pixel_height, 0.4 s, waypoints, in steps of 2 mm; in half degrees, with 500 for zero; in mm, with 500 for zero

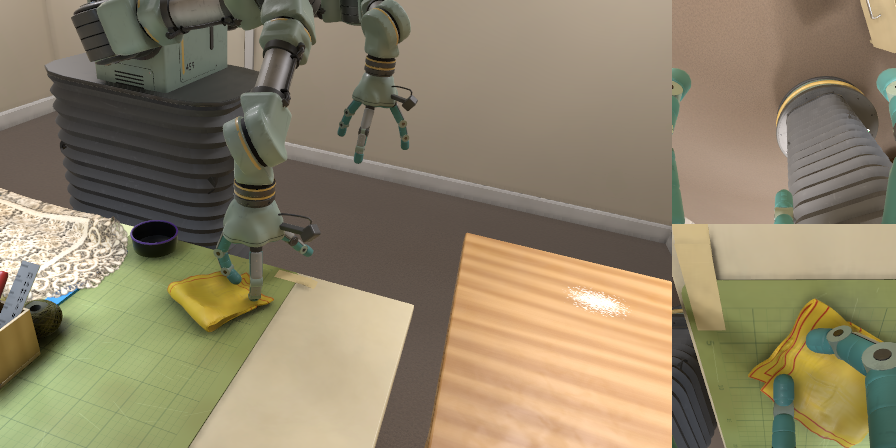R -81 504 658, 0 100 -1, -74 0 -68, 96, tips 0 -113 127, 24 14 146, -24 14 146. L 111 396 1026, 0 100 0, -30 0 -96, 142, tips 0 82 147, 71 -41 147, -71 -41 147. Camera 1273, 5 50 86, 99 -10 0

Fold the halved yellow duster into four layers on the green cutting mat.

R252283382501500500473t500498499i480489496m520489496 L368143438
